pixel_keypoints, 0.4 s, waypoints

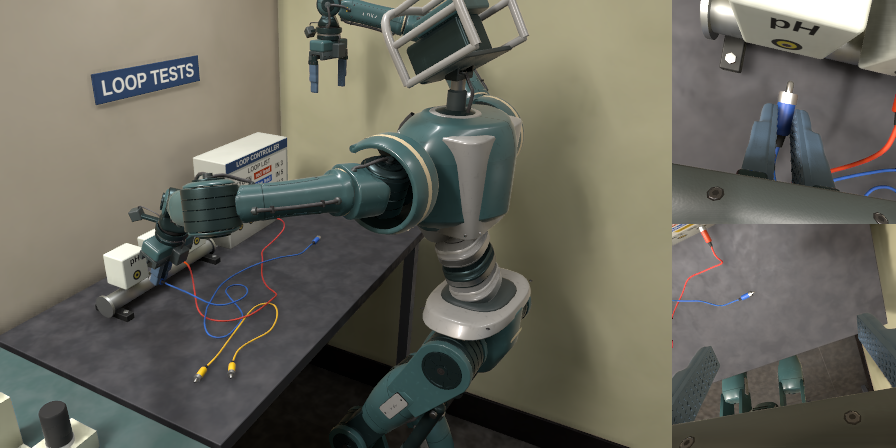R -21 -383 1563, -2 91 41, 60 -32 73, 110. L -390 116 1251, -37 75 56, 48 -36 80, 12. Base. Camera 1524, 2 -91 -42

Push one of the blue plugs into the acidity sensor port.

R492224500 L324516499317571496310578503
